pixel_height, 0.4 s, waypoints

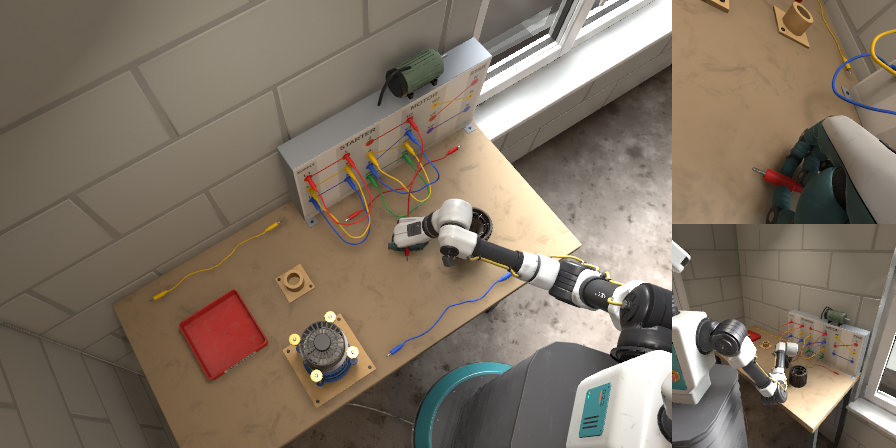R 124 1413 521, 0 100 4, -100 0 0, 2, tips 17 33 106, 18 57 108, 6 43 74, -10 40 66, -21 39 59. Base. Camera 1418, -4 92 39, 100 5 0

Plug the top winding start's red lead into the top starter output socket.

R406246024498504501498t501512494i503489494m500500495r500500495l500500497 B500500500
